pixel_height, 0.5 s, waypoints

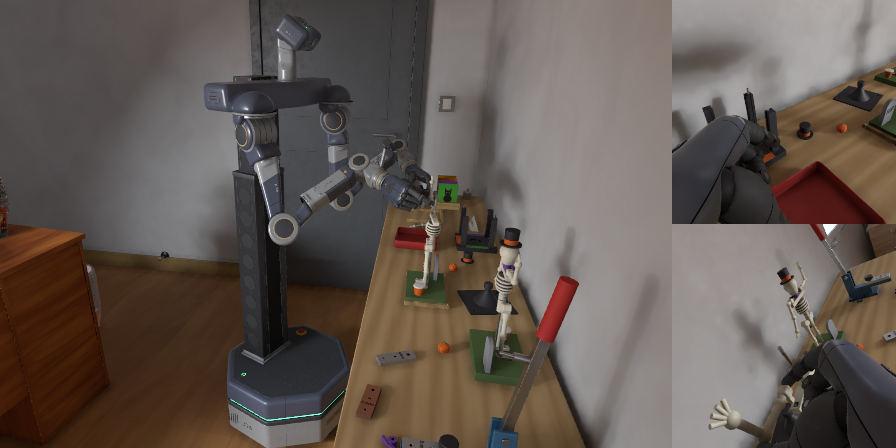R 271 388 1249, 93 37 -6, -5 -2 -100, 40, tips 15 8 124, 15 81 125, 6 45 63, -10 43 56, -22 42 51. L 307 493 1615, -17 80 -58, -86 16 49, 72, tips 15 12 123, 15 -105 124, 6 -44 74, -10 -40 66, -22 -39 59. Base. Camera 648, 0 35 94, 100 -1 0

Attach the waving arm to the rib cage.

R429200256500500499485t499511499i501490500m500500500r500500500l501499501 L417196155t500500500i500501500m500500499r499500500l500500499 B500500500
